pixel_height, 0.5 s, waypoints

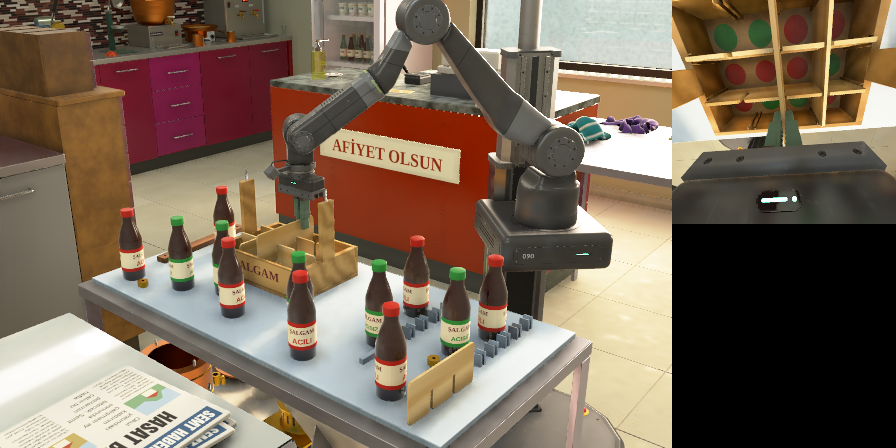R -90 599 1655, 0 100 0, -74 0 67, 4. Base. Camera 724, -1 34 94, 100 2 0

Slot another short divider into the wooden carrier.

R302237089500499500514 B500500500
